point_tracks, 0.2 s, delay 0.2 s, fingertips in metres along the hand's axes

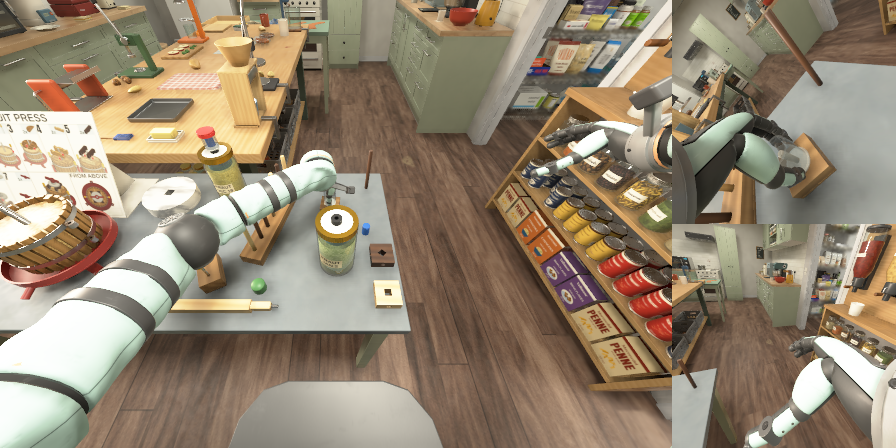R 351 -115 383, -49 17 86, 64 -60 48, 81, tips 13 -21 96, 18 100 97, 3 101 98. L -18 -83 704, 0 63 78, -9 77 -63, 32, tips 13 -16 104, 20 -61 105, 5 -61 105. Base. Head 0 42. Camera 540, 0 -63 -77
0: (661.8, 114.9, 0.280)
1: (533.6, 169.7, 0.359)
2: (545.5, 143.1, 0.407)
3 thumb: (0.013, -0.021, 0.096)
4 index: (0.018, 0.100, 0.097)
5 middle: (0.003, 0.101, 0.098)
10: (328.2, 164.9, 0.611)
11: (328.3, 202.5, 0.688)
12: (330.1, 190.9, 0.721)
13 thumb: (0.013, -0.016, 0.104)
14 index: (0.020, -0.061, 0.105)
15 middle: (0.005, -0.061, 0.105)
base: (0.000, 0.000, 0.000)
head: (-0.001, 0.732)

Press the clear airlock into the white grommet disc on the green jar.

0: (661.9, 114.9, 0.280)
1: (533.6, 169.7, 0.359)
2: (545.5, 143.1, 0.407)
3 thumb: (0.013, -0.022, 0.097)
4 index: (0.018, 0.101, 0.097)
5 middle: (0.004, 0.101, 0.098)
10: (328.0, 160.9, 0.600)
11: (328.5, 197.8, 0.682)
12: (329.8, 189.5, 0.705)
13 thumb: (0.014, -0.026, 0.103)
14 index: (0.019, -0.056, 0.105)
15 middle: (0.005, -0.056, 0.103)
head: (-0.003, 0.731)
